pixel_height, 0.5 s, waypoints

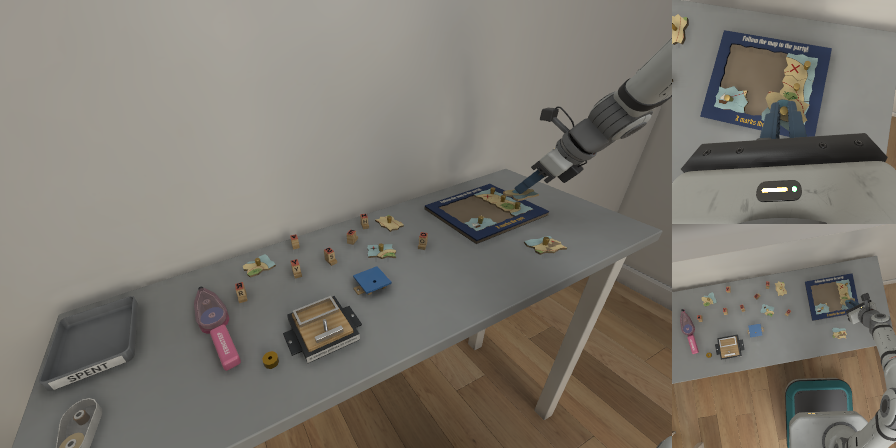R 406 384 709, -38 81 44, 75 0 66, 11. Camera 465, -5 53 84, 100 9 0

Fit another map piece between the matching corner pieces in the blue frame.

R502200053500485500489
